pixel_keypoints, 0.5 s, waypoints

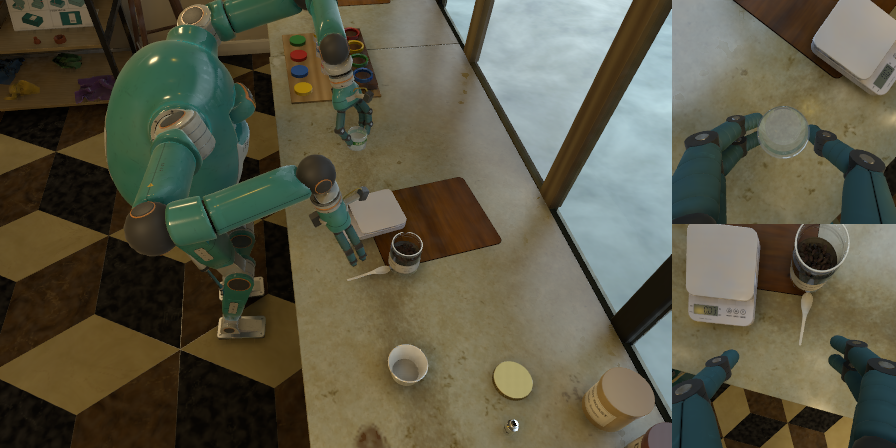R 18 33 1085, 23 52 82, 46 69 -56, 101, tips 0 -59 145, 12 58 147, -12 58 147. L 55 -239 1322, 25 76 60, -63 60 -49, 44, tips 0 31 145, 12 -30 147, -12 -30 146. Base. Camera 983, 1 -63 -78

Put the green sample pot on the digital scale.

R494476500494491502521552498t500500500i500500500m500500500 L523369422526439428539425422t500488497i500510498m500509498 B500500500
